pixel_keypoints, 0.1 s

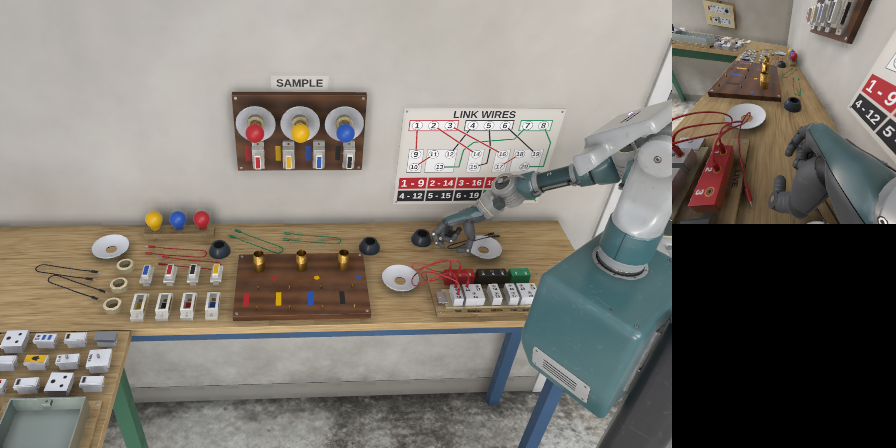R 304 74 1575, -21 95 22, -94 -26 21, 17, tips 17 24 107, 17 70 108, 6 44 74, -10 40 66, -22 39 59. Base. Camera 1916, 3 -78 -63

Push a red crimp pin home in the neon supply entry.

R626482496626550493608545492t499499499i500500500m500500500r500500499l500500500 B500500500
